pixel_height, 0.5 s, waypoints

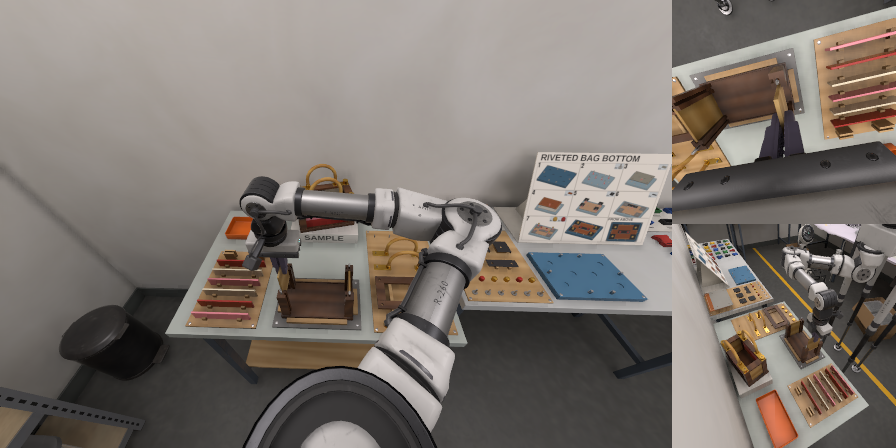R -138 497 347, 0 100 -1, -100 0 3, 4. Base. Camera 664, 0 70 72, 100 0 0

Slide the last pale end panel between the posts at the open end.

R284280107500500500496 B500500500
